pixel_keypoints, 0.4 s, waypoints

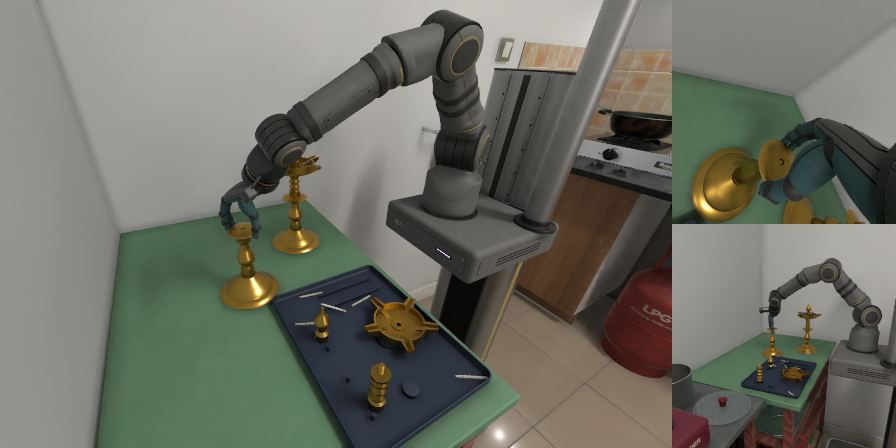R -185 11 606, 0 86 51, -87 -25 42, 55, tips 12 9 104, 18 77 105, 4 77 105. Base. Camera 467, 4 -88 -48

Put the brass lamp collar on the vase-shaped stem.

R398430510419519513396508502t501511499i499492500m500496499 B500500500
